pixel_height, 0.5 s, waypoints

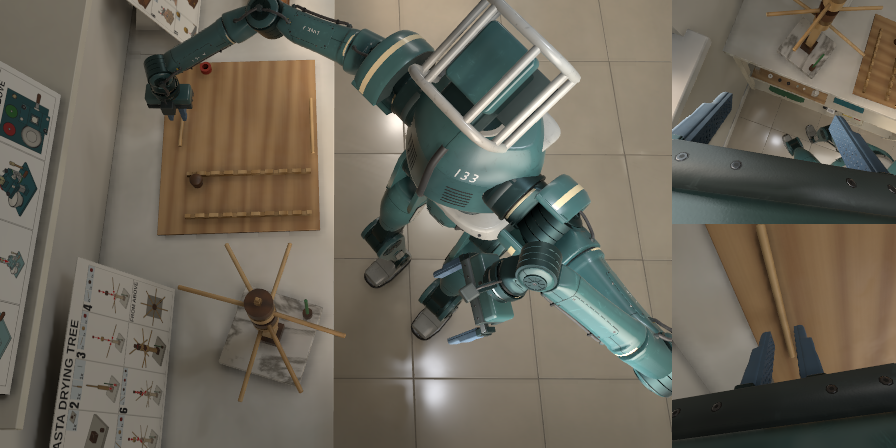R -407 1545 892, 0 100 0, 100 0 -1, 24. L 208 1140 278, -52 85 -9, -15 1 99, 110. Base. Camera 1614, 1 94 35, 100 -1 0

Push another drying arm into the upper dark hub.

R180122022500501500500 L448305474 B500500500
